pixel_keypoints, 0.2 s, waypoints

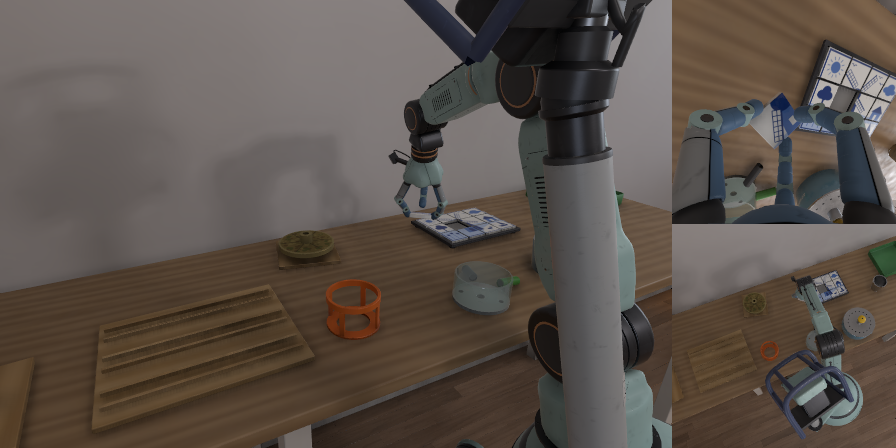R 214 -38 1047, 9 78 62, 97 -22 14, 45, tips 0 -35 146, 18 11 143, -30 19 146. Base. Camera 1260, -2 -92 -39

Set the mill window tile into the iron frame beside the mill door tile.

R598412544588474543609471528t500512497i500500500m510484495 B500500500
